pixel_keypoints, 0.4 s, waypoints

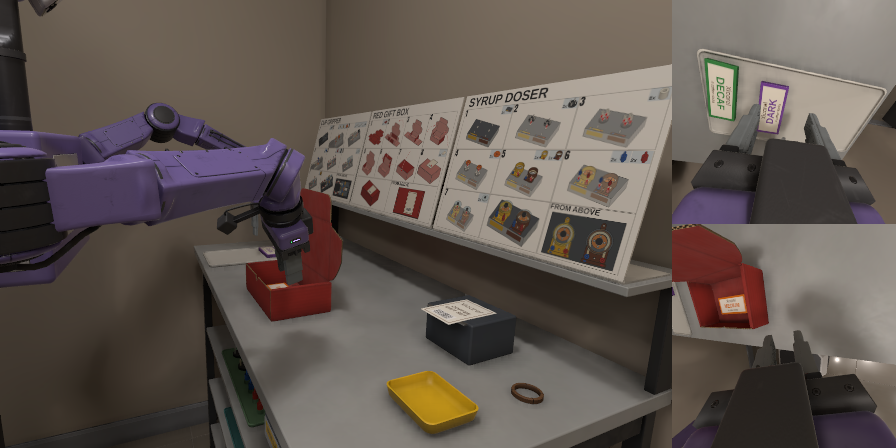R -83 82 729, 2 77 63, 47 55 -69, 28. L -234 23 1361, -2 98 17, -90 6 -43, 64. Base. Camera 1225, 2 -98 -18

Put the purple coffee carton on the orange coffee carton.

R446489500448555500459579500 L433456530421509530445507529 B500500500
